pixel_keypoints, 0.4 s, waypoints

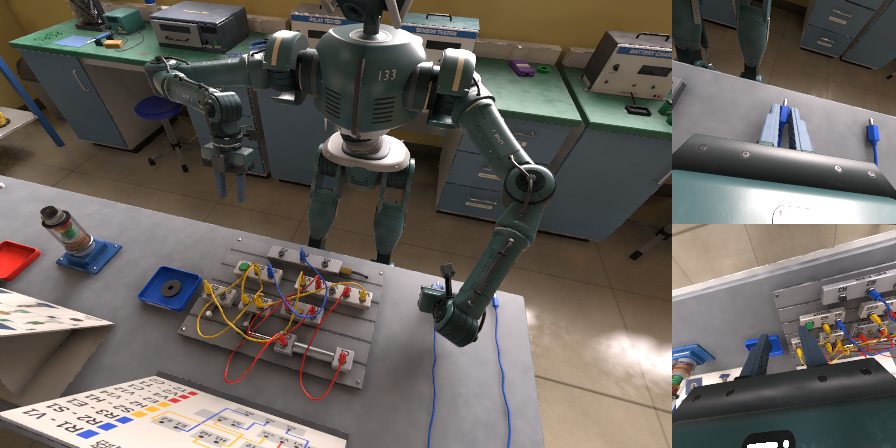R -260 -73 781, -9 85 52, 96 21 -17, 40. L 258 164 784, 17 -11 98, 97 19 -15, 13. Base. Camera 710, 1 -67 -74

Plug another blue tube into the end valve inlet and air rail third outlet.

R392385500 L624563414615565429606562427
